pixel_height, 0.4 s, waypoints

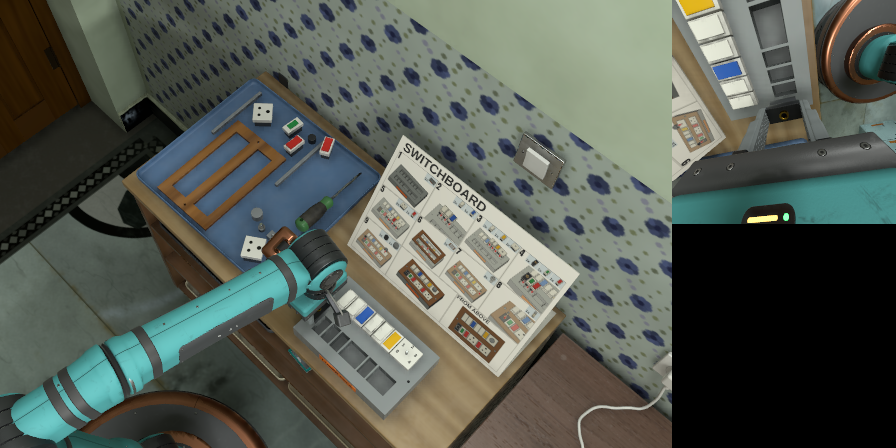R -32 1401 564, 0 100 1, -70 0 -71, 44. Camera 1500, 0 88 47, 100 0 0

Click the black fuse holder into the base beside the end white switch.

R320315093499500500490
